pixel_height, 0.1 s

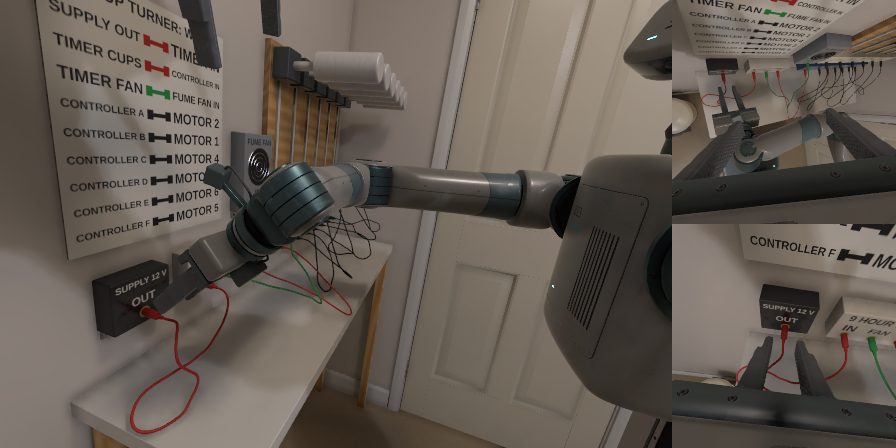R -215 246 417, -68 69 25, 34 0 94, 35. L -123 -111 413, 0 85 52, 29 -50 81, 128. Base. Camera 403, 3 25 97, 99 -10 0

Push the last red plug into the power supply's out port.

R208286187501501502525 L243037514 B500500500
